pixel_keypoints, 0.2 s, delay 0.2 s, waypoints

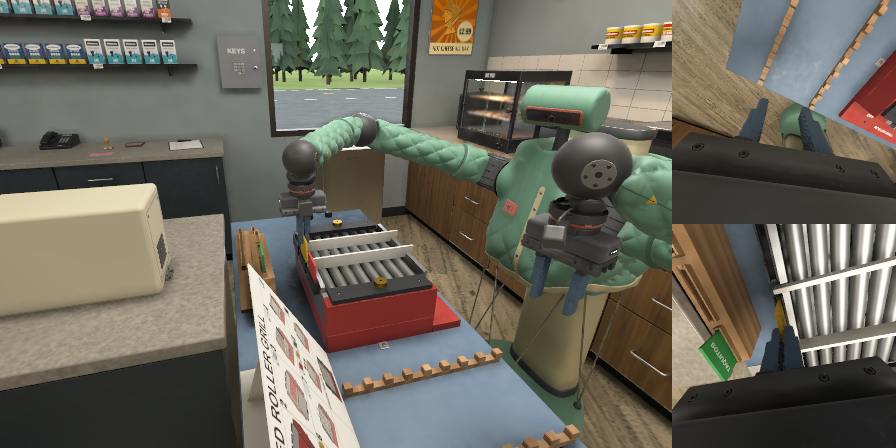R -84 36 950, 0 92 40, 96 -10 25, 4. L 337 115 568, 0 92 40, -50 -35 79, 42. Base. Camera 613, 0 -92 -40

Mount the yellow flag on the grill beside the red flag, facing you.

R465459502464524504470523502 L734504500 B500500500
